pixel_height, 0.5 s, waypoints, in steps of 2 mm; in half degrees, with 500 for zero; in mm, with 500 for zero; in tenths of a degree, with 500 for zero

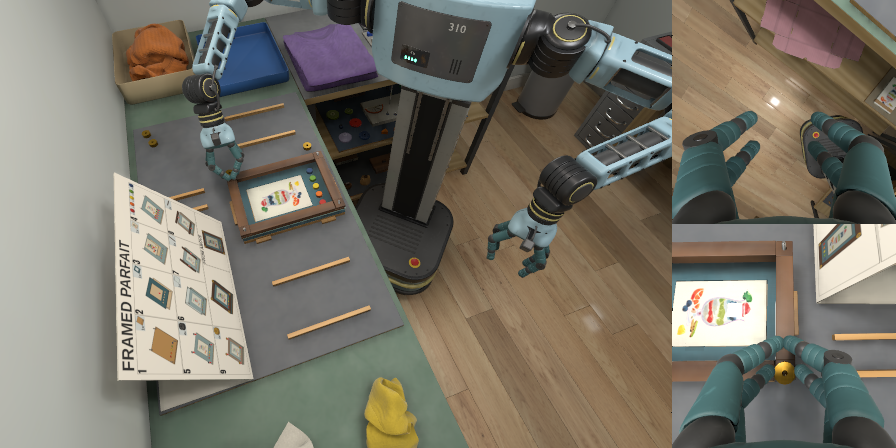R -291 771 659, 17 87 -47, -94 0 -33, 0, tips 18 -7 130, 19 6 130, -19 19 132, -19 -18 132. L 378 731 380, -14 97 -20, -82 0 57, 55, tips 19 35 131, 19 -35 131, -19 -35 131, -19 35 131. Base. Camera 1636, 0 84 54, 100 1 0

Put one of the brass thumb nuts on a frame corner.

R229173432t500501499i500497498m500492498r500507498 L509257452500500500501t500500500i500500500m500500500r500500500 B500500500
